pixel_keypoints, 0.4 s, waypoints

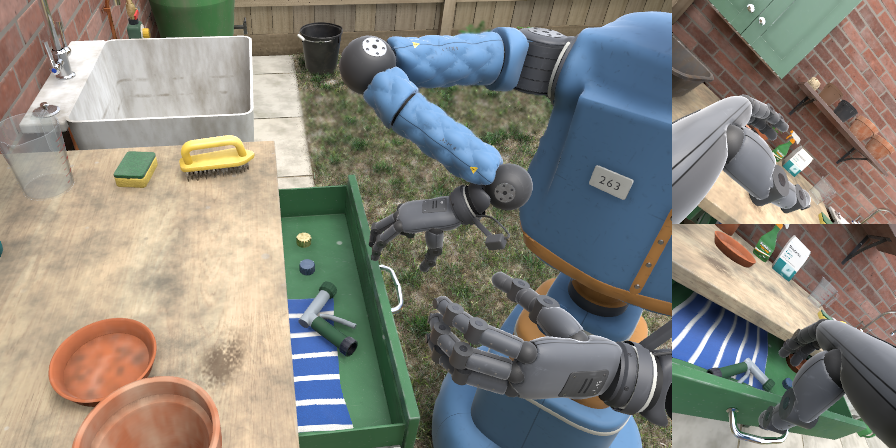R 114 58 955, -25 70 66, -95 -30 -4, 72, tips 16 2 124, 28 91 125, 6 91 125, -13 40 66. L 139 75 543, -62 -51 59, 77 -27 57, 78, tips 16 1 123, 28 -94 124, 6 -94 124, -17 -94 121. Camera 853, 2 -77 -64

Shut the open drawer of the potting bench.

R646526494629601504584583478t500500500i500499500m500500500r500500500 L746734499667587497609637502t500500500i500500500m500500500r500500500
